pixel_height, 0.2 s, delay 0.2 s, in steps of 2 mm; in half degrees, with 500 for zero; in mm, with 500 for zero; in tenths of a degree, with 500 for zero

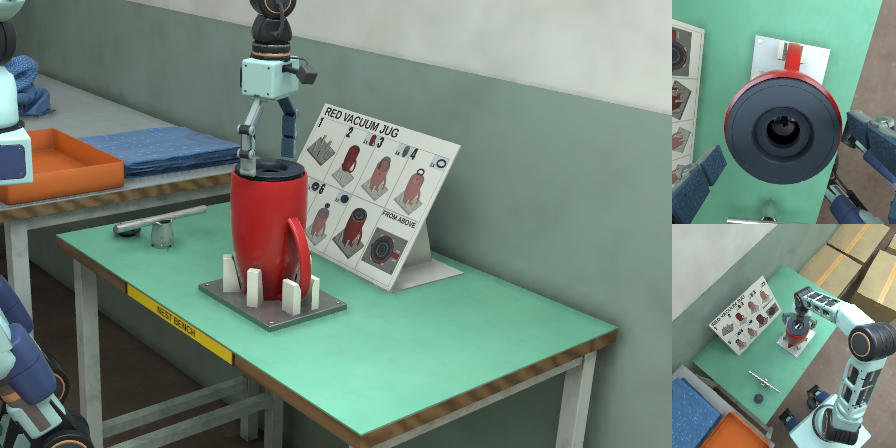R -96 423 1562, 0 100 0, -42 0 -91, 132. Base. Camera 1391, 1 32 95, 100 -5 0

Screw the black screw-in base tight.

R268164484500500500466 B500500500
